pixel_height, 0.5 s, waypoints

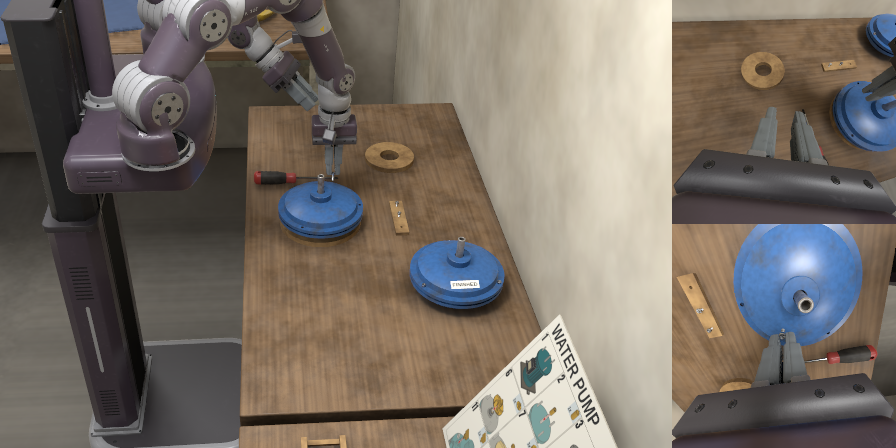R 14 966 1458, 0 100 0, -100 0 -7, 8. L -42 910 1659, 70 69 -19, -27 1 -96, 22. Base. Camera 1080, 1 61 79, 100 -2 0

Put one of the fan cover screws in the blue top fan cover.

R300167091500439501492 L309100170 B500500500
